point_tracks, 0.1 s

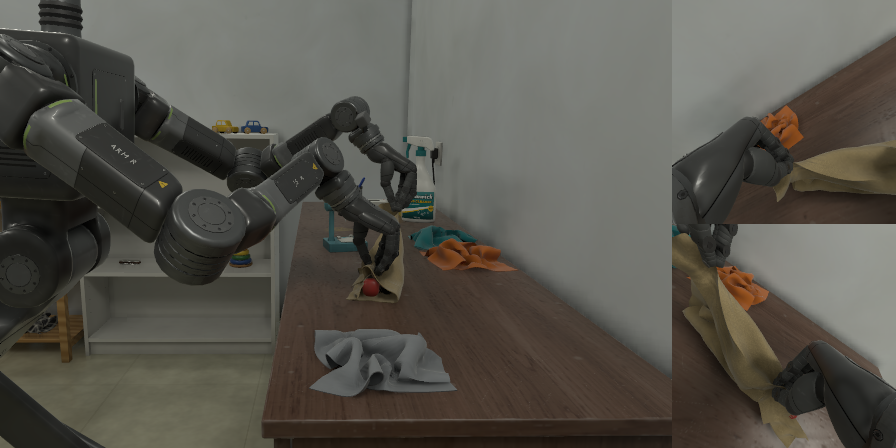R 76 75 1004, 2 96 28, 100 -3 3, 0, tips 17 35 124, 22 47 125, 4 47 125, -13 47 122, -28 49 109. L 133 -39 1161, -1 100 4, -100 -1 -4, 0, tips 14 -40 124, 20 -47 125, 4 -50 125, -12 -47 122, -28 -49 109. Base. Camera 1108, 1 -98 -18
0: (376.1, 200.7, 0.969)
1: (370.6, 263.9, 1.003)
2: (381.4, 263.5, 1.004)
3: (0.017, 0.035, 0.124)
4: (0.022, 0.047, 0.125)
5: (0.004, 0.047, 0.125)
6: (-0.013, 0.047, 0.122)
7: (-0.028, 0.049, 0.109)
10: (398.3, 148.4, 1.156)
11: (392.6, 204.6, 1.161)
12: (401.9, 204.8, 1.161)
13: (0.014, -0.040, 0.124)
14: (0.020, -0.047, 0.125)
15: (0.004, -0.050, 0.125)
16: (-0.012, -0.047, 0.122)
17: (-0.028, -0.049, 0.109)
base: (0.000, 0.000, 0.000)

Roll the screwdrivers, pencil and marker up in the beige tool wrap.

0: (375.9, 199.7, 0.969)
1: (370.4, 262.9, 1.003)
2: (381.4, 262.6, 1.004)
3: (0.017, 0.052, 0.118)
4: (0.020, 0.038, 0.121)
5: (0.004, 0.044, 0.123)
10: (398.3, 148.4, 1.156)
11: (392.5, 204.7, 1.160)
12: (401.8, 204.8, 1.161)
13: (0.017, -0.060, 0.116)
14: (0.019, -0.037, 0.121)
15: (0.005, -0.044, 0.122)
16: (-0.012, -0.048, 0.122)
17: (-0.027, -0.049, 0.109)
